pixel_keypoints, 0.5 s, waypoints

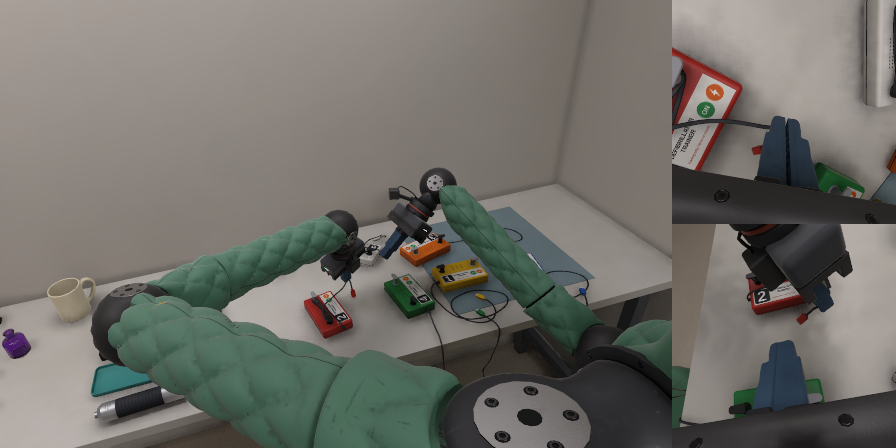R 124 73 1163, -59 79 16, -41 -47 78, 0. L 26 136 1221, 9 60 79, 69 -61 38, 1. Camera 845, -8 -84 -54

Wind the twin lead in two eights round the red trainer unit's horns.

R592469502565529502561523502 L531567470539593478526611471
